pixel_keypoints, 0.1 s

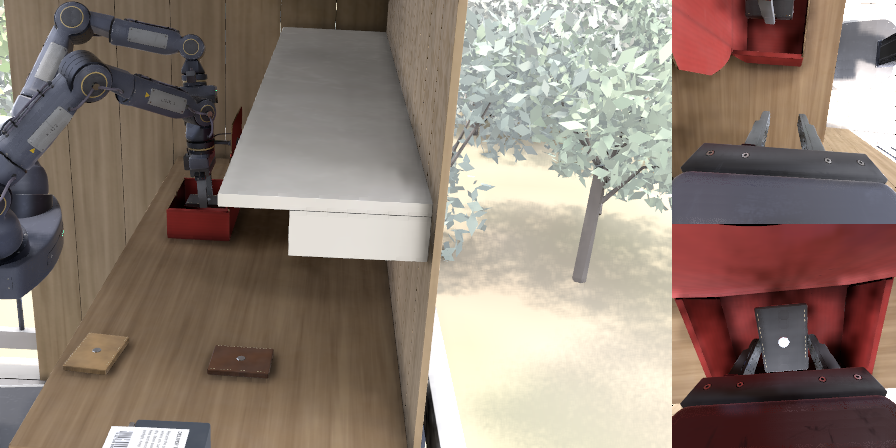R -329 -67 2153, 3 93 37, -1 37 -93, 67. L -375 -253 2318, 5 99 15, -100 5 3, 40. Base. Camera 836, 5 -92 -38

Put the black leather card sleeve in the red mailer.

R368413506375472504370489508 L359294500 B500500500
